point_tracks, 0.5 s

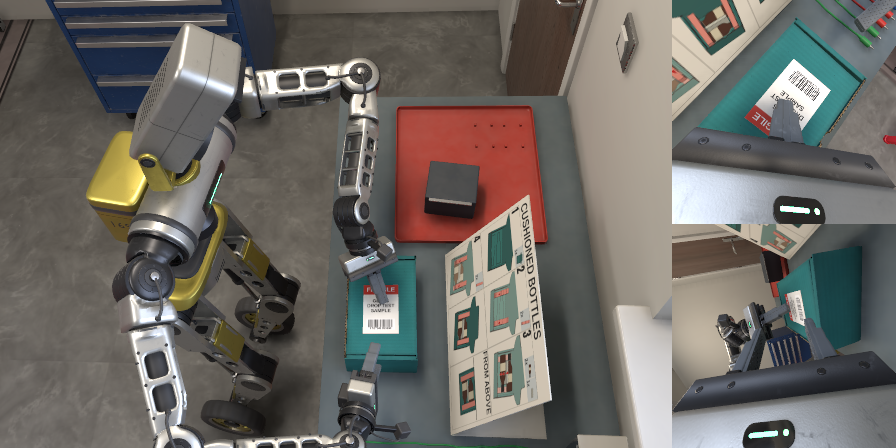R 76 267 1344, 27 -64 72, 6 76 65, 55. L 98 157 1464, 32 87 37, -90 40 -16, 0. Base. Camera 1438, -7 -52 -85
0: (359.0, 409.5, 1.257)
1: (373.3, 346.3, 1.319)
2: (374.2, 370.3, 1.368)
10: (363.6, 248.0, 1.420)
11: (376.5, 298.0, 1.462)
12: (384.8, 294.1, 1.466)
base: (0.000, 0.000, 0.000)

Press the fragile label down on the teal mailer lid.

0: (357.9, 420.5, 1.234)
1: (372.4, 355.6, 1.296)
2: (373.4, 379.6, 1.345)
10: (363.2, 258.7, 1.413)
11: (376.2, 308.6, 1.455)
12: (384.5, 304.7, 1.458)
